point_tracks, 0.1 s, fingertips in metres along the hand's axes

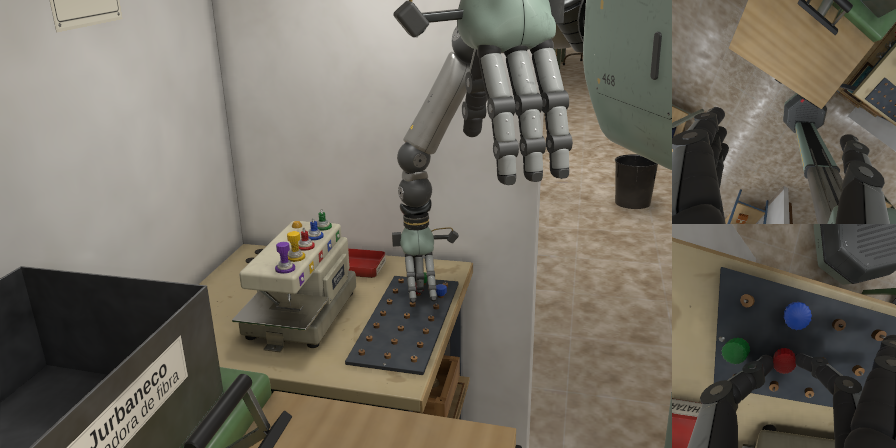R 198 141 1674, 7 93 35, 0 35 -94, 23, tips 0 -21 145, 23 103 129, 0 20 146, -23 103 129. L 151 -77 642, 7 92 37, -16 -36 92, 126, tips 0 76 145, 23 -74 147, 0 -74 147, -23 -74 147. Base. Camera 803, -7 -92 -37
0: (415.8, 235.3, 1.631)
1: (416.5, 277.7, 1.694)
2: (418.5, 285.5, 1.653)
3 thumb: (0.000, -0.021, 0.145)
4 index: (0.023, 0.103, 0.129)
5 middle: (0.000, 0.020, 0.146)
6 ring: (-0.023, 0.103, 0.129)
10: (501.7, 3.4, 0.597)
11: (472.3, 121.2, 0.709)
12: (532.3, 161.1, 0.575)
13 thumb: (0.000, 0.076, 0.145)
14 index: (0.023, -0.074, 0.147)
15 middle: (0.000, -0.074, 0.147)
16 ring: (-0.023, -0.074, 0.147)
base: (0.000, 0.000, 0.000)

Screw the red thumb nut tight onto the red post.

0: (415.8, 235.3, 1.631)
1: (416.9, 279.2, 1.686)
2: (418.1, 284.0, 1.661)
3 thumb: (0.000, -0.013, 0.142)
4 index: (0.023, 0.100, 0.132)
5 middle: (0.000, 0.007, 0.142)
6 ring: (-0.023, 0.099, 0.132)
10: (501.8, 3.5, 0.597)
11: (472.2, 121.2, 0.709)
12: (532.2, 161.3, 0.575)
